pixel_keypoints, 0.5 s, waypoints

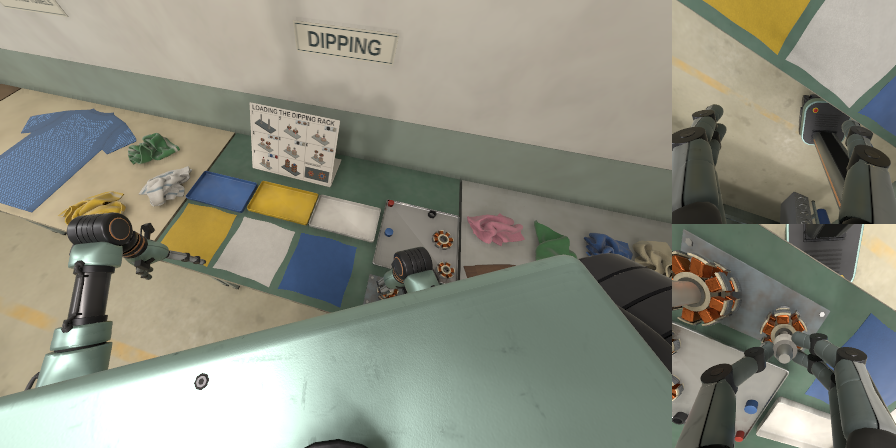R 184 208 745, 0 48 87, -97 21 -12, 17, tips 0 -18 146, 12 16 146, -12 15 147. L -478 127 663, 0 49 87, 97 -20 11, 126, tips 0 75 145, 12 -74 147, -12 -74 147. Base. Camera 875, 0 -48 -88

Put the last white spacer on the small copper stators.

R562578519556591515550594517t500510496i500494498m500491497 L307540499363554499311571499 B500501500
